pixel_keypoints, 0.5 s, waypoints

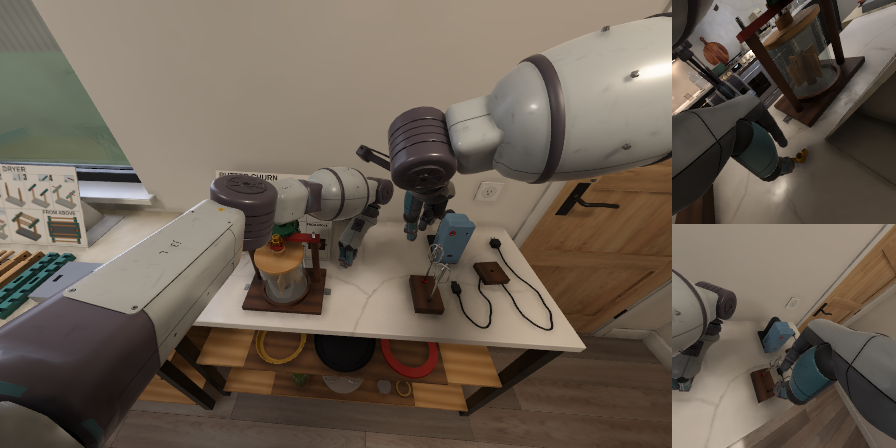R 184 10 537, 0 76 66, 75 -43 50, 10, tips 21 36 154, 23 80 155, 9 54 93. L 45 123 823, -4 81 59, 48 -50 72, 10, tips 22 -37 153, 23 -79 155, 8 -54 93. Base. Head 4 41. Camera 676, 0 -76 -65

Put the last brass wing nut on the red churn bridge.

R595435500576511497586500503t501500499i500500500m500500500 L515521523514557521510565522t500500499i500500500m500500499 B500500500
